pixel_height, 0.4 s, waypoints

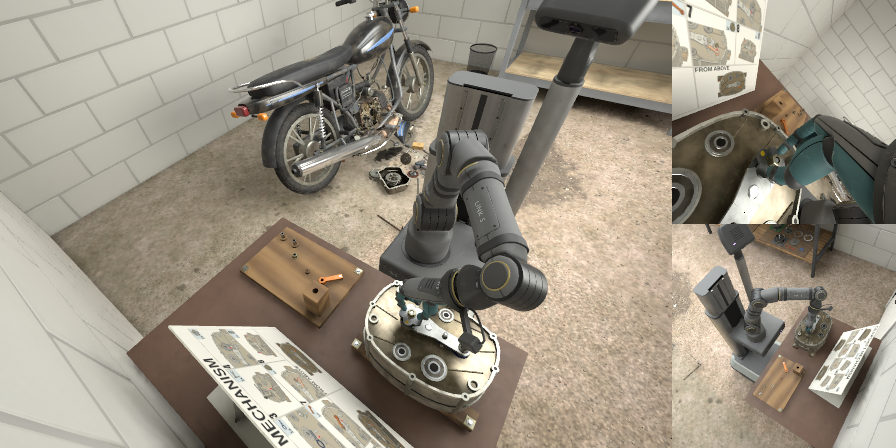R 113 559 287, -4 100 3, -81 -5 58, 11, tips 12 23 104, 13 56 106, 6 37 54. Base. Camera 695, -4 73 68, 100 6 0

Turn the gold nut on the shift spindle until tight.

R411310138500479500503t501499500i500502500m500500507 B500500500
